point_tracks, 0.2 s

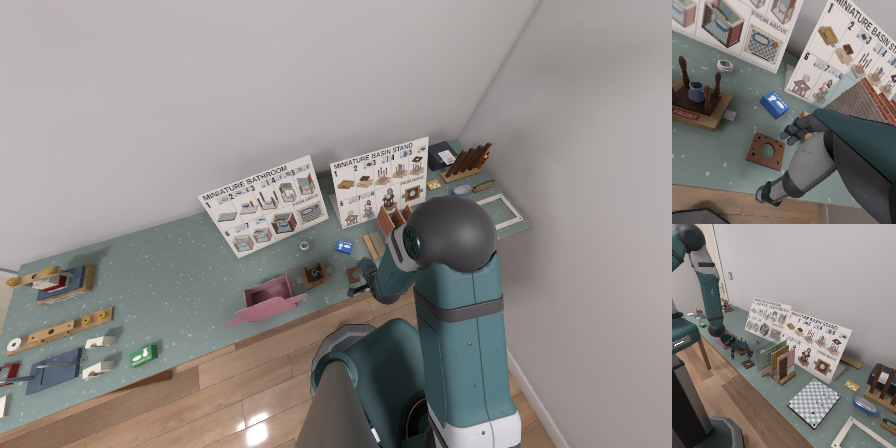R 92 198 823, -14 58 81, 2 -81 58, 76, tips 15 1 125, 24 92 126, 6 92 126. Base. Head 61 62. Camera 900, 0 -46 -89
0: (368.5, 262.9, 0.726)
1: (360.7, 289.9, 0.795)
2: (359.5, 265.0, 0.851)
3: (0.015, 0.001, 0.125)
4: (0.024, 0.092, 0.126)
5: (0.006, 0.092, 0.126)
base: (0.000, 0.000, 0.000)
head: (1.064, 1.090)

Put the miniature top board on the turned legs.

0: (363.9, 260.6, 0.733)
1: (360.2, 285.7, 0.810)
2: (356.1, 260.9, 0.859)
3: (0.015, 0.002, 0.125)
5: (0.006, 0.093, 0.126)
